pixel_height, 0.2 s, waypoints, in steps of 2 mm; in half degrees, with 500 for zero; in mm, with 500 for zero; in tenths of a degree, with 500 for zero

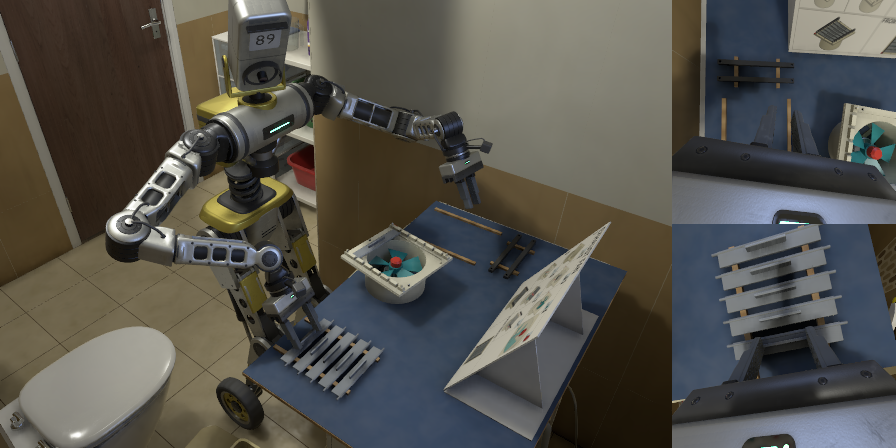R -80 938 879, 39 87 -31, -61 0 -79, 59. L 346 797 1210, 33 86 -38, -76 0 -65, 22. Base. Camera 1810, -1 58 81, 100 1 0

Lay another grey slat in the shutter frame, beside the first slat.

R307323452500500500496 B500500500
